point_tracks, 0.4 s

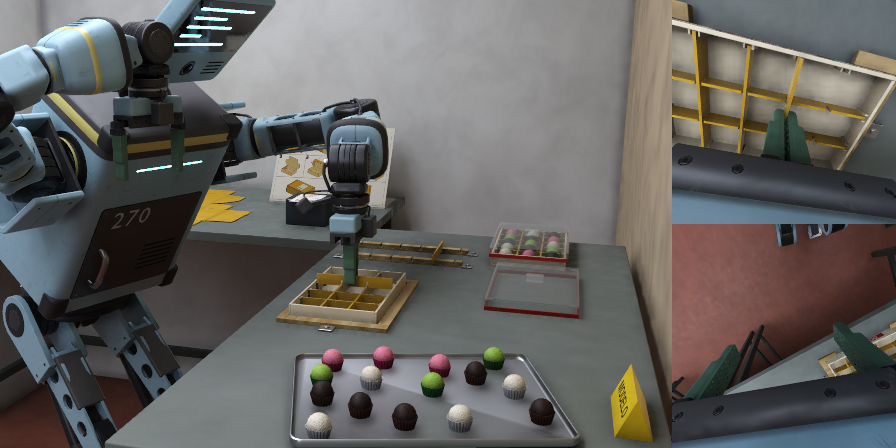R -314 -94 1401, -1 98 22, 59 -17 79, 110. L 28 95 1506, 2 98 21, 28 -21 94, 2. Base. Camera 458, 1 -98 -22
0: (146.9, 96.1, 1.375)
1: (119.1, 172.1, 1.350)
2: (178.2, 163.2, 1.452)
10: (349.4, 210.8, 1.481)
11: (351.8, 273.7, 1.516)
12: (348.6, 277.0, 1.495)
base: (0.000, 0.000, 0.000)

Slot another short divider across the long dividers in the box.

10: (350.8, 217.0, 1.482)
11: (352.4, 279.6, 1.519)
12: (349.1, 283.1, 1.497)
